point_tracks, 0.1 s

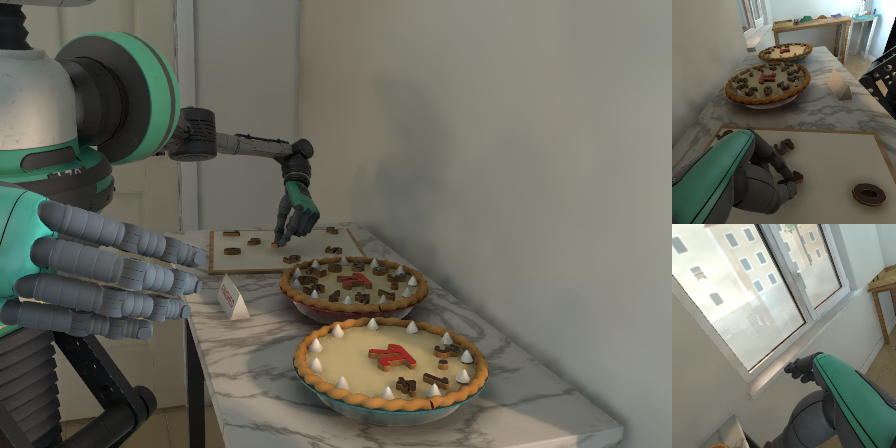R -138 18 468, 62 22 75, 75 13 -65, 96, tips 15 -12 123, 21 106 124, 4 106 125, -13 107 122, -28 104 102. L -120 34 1508, -41 91 -4, -59 -24 77, 0, tips 15 -38 125, 16 -57 126, 7 -44 68, -10 -41 61, -21 -40 55. Base. Camera 473, 3 -96 -27
0: (-54.1, 208.4, 0.378)
1: (87.0, 237.1, 0.506)
2: (182.4, 264.0, 0.430)
3: (0.015, -0.012, 0.123)
4: (0.021, 0.106, 0.124)
5: (0.004, 0.106, 0.125)
6: (-0.013, 0.107, 0.122)
7: (-0.028, 0.104, 0.102)
10: (302.8, 188.4, 1.513)
11: (277.7, 237.2, 1.516)
12: (282.6, 239.5, 1.501)
13: (0.015, -0.038, 0.125)
14: (0.016, -0.057, 0.126)
15: (0.007, -0.044, 0.068)
16: (-0.010, -0.041, 0.061)
17: (-0.021, -0.040, 0.055)
base: (0.000, 0.000, 0.000)

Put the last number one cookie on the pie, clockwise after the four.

0: (-55.0, 208.7, 0.377)
1: (86.4, 237.3, 0.506)
2: (181.8, 264.2, 0.430)
10: (307.7, 171.9, 1.481)
11: (280.7, 221.2, 1.479)
12: (285.9, 223.3, 1.464)
13: (0.015, -0.044, 0.124)
14: (0.017, -0.052, 0.124)
16: (-0.010, -0.042, 0.060)
17: (-0.021, -0.039, 0.055)
